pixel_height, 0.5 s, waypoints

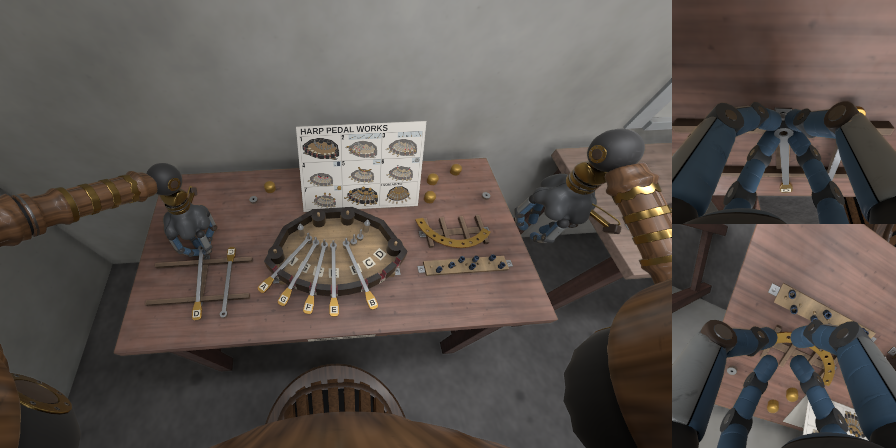R 536 712 431, 1 100 0, -97 1 23, 28, tips 0 -24 179, 24 0 179, 0 24 179, -24 0 179. L -432 884 459, 1 98 -17, 64 13 75, 14, tips 0 15 177, 16 -2 176, 0 -19 179, -18 0 179. Base. Head -4 58. Camera 934, 0 85 53, 100 0 0

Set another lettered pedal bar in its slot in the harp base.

R534226222500500500501t500500500i500500500m500501500r500500500 L199244068487500499486t500477485i468503478m501540470r539499471 B500500500
